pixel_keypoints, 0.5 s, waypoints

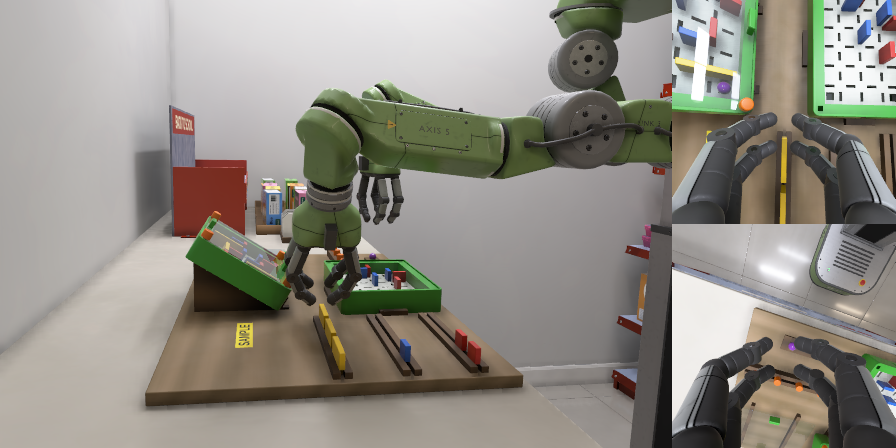R 96 -17 1234, -2 99 15, 48 14 -86, 23, tips 18 -20 147, 18 19 146, -18 19 147, -18 -19 147. L -23 94 803, -9 83 54, 99 0 15, 15, tips 18 16 146, 18 -16 146, -18 -16 147, -18 16 147. Base. Camera 277, 2 -99 -15

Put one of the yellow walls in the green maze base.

R543407500535485502548489498t500500500i500500500m500501499r500499499 L490504503493605503474605503t500499500i500501500m500501500r500499500 B500500500
